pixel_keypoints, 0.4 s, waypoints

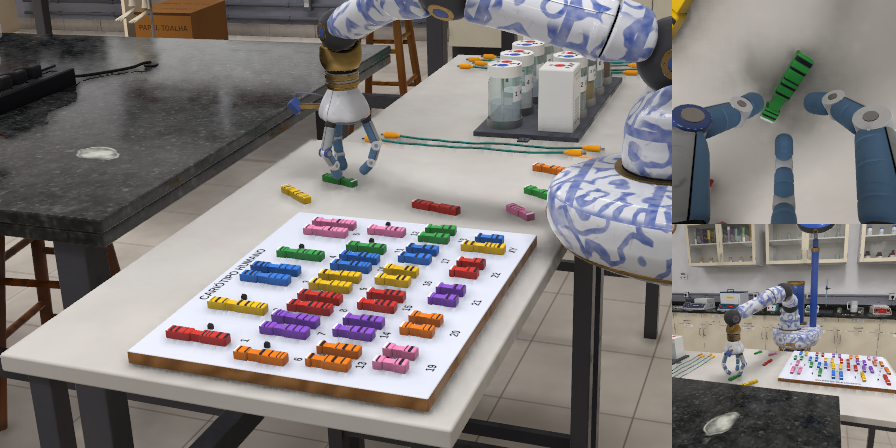R 21 -103 2026, 7 93 36, 66 -31 69, 41, tips 0 -28 147, 24 14 147, -25 14 146. Base. Camera 1506, -5 -93 -35

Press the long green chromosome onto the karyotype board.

R507333503504433507518424500t500509500i492495500m507496500 B500500500
